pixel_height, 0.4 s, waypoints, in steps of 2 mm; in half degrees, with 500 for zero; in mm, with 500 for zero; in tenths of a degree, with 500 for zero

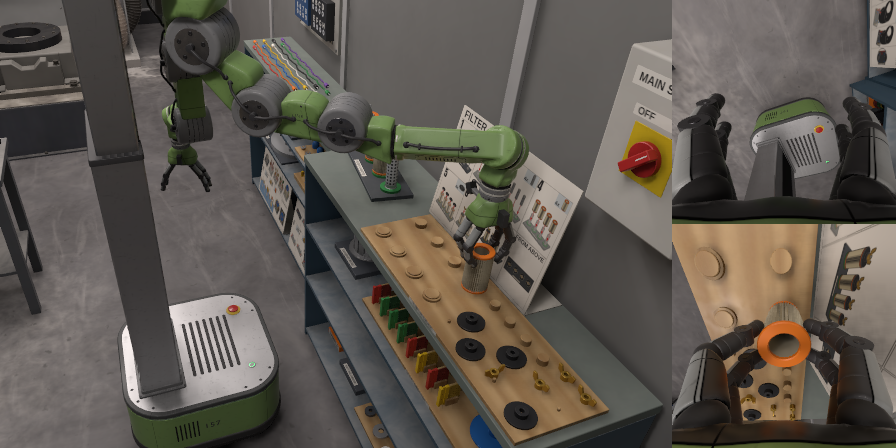R 334 762 1006, 0 100 0, 93 0 36, 42, tips 18 -29 146, 18 29 146, -18 29 146, -18 -28 146. L -475 1046 1728, 0 100 0, 100 0 -1, 126, tips 18 74 147, 18 -74 147, -18 -74 147, -18 74 147. Base. Camera 1622, 2 57 82, 100 -3 0

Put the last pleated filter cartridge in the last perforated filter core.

R482243443500500500485t500509498i500486497m500487497r500513497 B500500500
